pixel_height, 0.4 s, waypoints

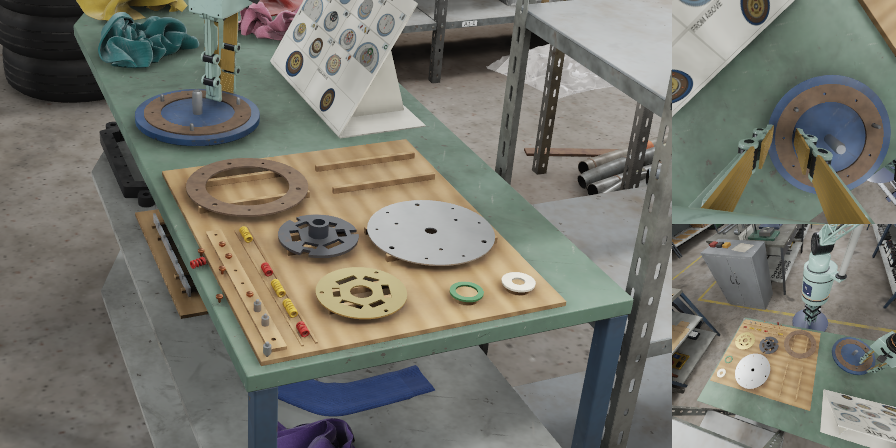R -203 870 2078, -1 100 0, -45 -1 -89, 42. Base. Camera 919, 2 50 87, 100 -4 0

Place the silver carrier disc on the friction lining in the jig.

R224060109500500500500 B500500500
